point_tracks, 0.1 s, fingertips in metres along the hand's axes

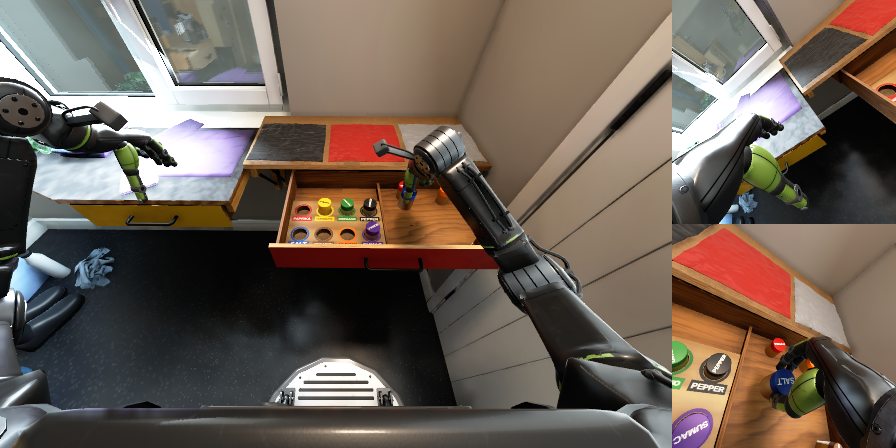R 196 -86 611, -1 63 78, 32 -73 60, 32, tips 15 21 124, 24 68 125, 6 70 125, -10 43 56, -22 42 51. L -382 -98 478, 0 64 77, 0 77 -64, 96, tips 15 12 123, 21 -106 124, 4 -106 125, -13 -107 122, -28 -104 102. Base. Head 0 50. Camera 543, 0 -64 -77
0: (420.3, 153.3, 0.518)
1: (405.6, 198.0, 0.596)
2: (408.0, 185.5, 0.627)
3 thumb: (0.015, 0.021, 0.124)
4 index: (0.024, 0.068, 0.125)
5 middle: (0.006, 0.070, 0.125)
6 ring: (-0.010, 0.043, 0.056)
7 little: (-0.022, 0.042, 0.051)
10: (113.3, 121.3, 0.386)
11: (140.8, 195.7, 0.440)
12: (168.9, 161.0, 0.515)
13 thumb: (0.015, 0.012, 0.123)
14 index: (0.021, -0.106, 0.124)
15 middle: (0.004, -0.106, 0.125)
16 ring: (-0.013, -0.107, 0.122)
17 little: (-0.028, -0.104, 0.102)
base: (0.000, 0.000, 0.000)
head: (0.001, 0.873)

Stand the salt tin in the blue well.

0: (404.5, 155.0, 0.513)
1: (392.6, 198.2, 0.595)
2: (394.1, 188.9, 0.618)
3 thumb: (0.016, 0.039, 0.120)
4 index: (0.023, 0.061, 0.123)
5 middle: (0.006, 0.062, 0.122)
6 ring: (-0.011, 0.042, 0.056)
7 little: (-0.021, 0.041, 0.051)
10: (113.3, 121.3, 0.386)
11: (140.8, 195.7, 0.441)
12: (168.9, 161.0, 0.515)
head: (0.004, 0.872)
